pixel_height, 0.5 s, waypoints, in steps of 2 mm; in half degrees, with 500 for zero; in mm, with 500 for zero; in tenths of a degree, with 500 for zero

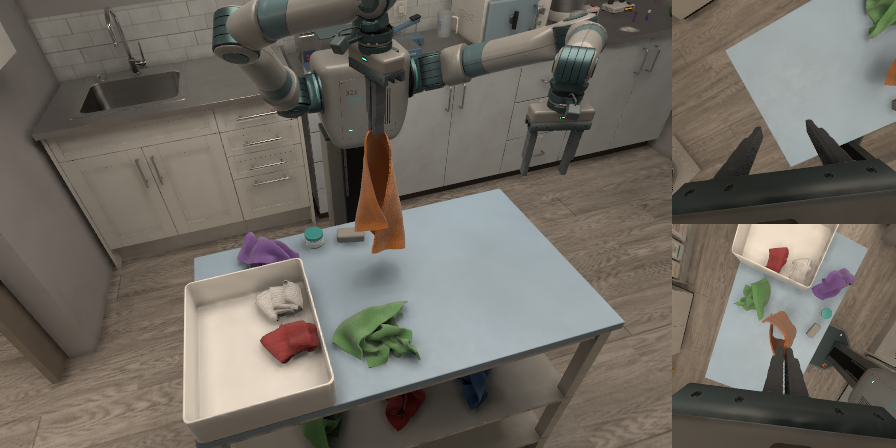R 52 455 824, 0 100 0, -49 0 87, 4. L 465 632 882, 0 100 0, -100 0 6, 80. Base. Camera 1761, -5 66 75, 100 7 0

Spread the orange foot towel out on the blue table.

R406123654500524499502 L543168565 B500500500
